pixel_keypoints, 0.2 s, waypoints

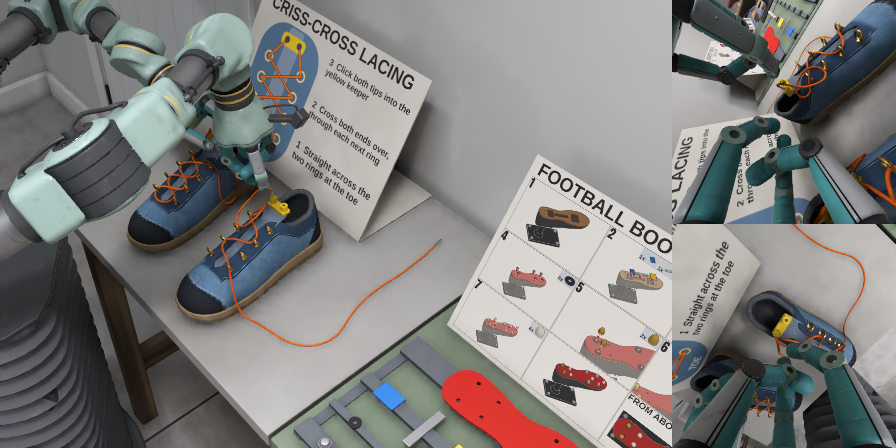R -117 -73 1263, 18 70 69, -67 60 -44, 15, tips 0 24 114, 10 6 147, -10 6 147. L -158 -117 1336, 72 69 -7, -70 72 -5, 22, tips 0 -28 102, 12 -7 147, -12 -7 147. Base. Camera 1000, 0 -72 -70

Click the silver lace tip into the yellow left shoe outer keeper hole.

R398345507425427506414445505t500500499i500500500m500500500 L351317500395404500411380500t500500501i500500500m500501499 B500500500
